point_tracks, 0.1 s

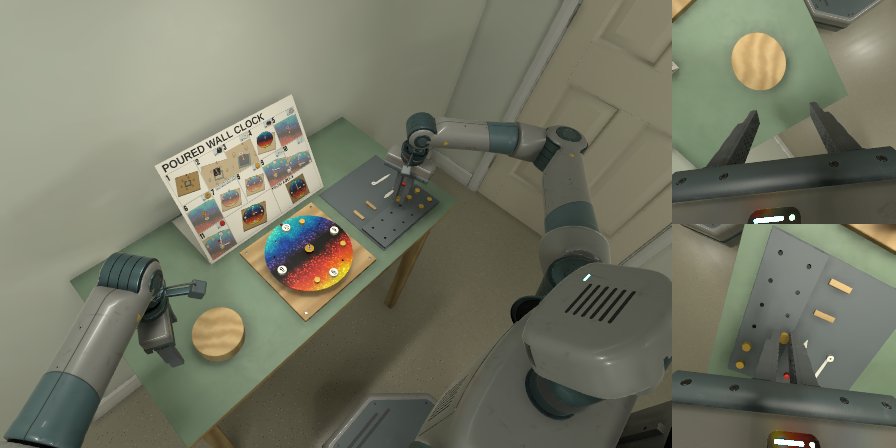R 188 -80 1223, -8 58 81, -86 -46 24, 14. L -325 231 820, -8 58 81, 36 78 -52, 80. Base. Camera 980, 8 -58 -81
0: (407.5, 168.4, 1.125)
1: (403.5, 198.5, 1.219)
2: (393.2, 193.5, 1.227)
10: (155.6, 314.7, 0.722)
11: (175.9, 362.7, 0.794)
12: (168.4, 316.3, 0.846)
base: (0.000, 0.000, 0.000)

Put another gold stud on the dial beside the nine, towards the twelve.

0: (391.0, 172.2, 1.096)
1: (387.1, 202.3, 1.190)
2: (379.1, 198.3, 1.197)
10: (155.3, 314.9, 0.723)
11: (175.7, 362.7, 0.794)
12: (168.2, 316.4, 0.846)
